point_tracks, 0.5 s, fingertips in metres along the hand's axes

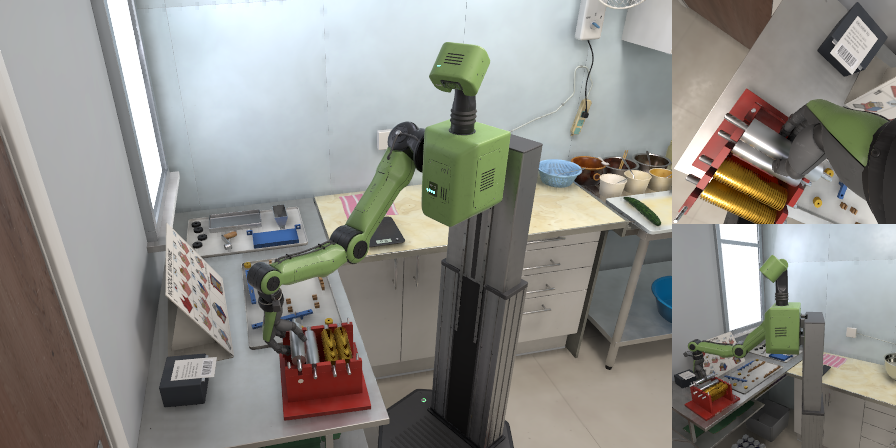R -104 318 1452, 72 54 43, -67 68 28, 29, tips 14 25 124, 24 69 125, 6 69 126, -10 43 56. Base. Camera 1973, -3 -87 -49
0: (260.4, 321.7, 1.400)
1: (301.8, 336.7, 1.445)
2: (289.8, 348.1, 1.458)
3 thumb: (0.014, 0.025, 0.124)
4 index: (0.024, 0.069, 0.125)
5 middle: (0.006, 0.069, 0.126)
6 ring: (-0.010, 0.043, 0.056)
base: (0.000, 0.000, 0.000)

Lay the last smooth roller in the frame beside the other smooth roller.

0: (261.1, 328.8, 1.412)
1: (300.4, 345.4, 1.459)
2: (291.9, 353.3, 1.468)
3 thumb: (0.018, 0.052, 0.115)
4 index: (0.022, 0.055, 0.121)
5 middle: (0.005, 0.053, 0.119)
